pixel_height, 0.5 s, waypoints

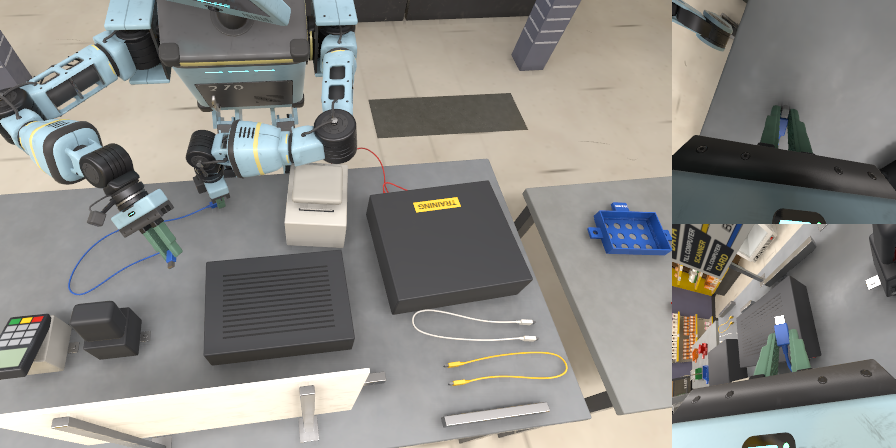R -300 816 419, 54 62 -57, -81 58 -12, 16. L -268 998 672, 0 100 0, 45 0 -89, 12. Base. Camera 1012, 4 85 52, 100 -5 0

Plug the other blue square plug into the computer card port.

R161252189499500504484 L218195038500503501488 B500500500
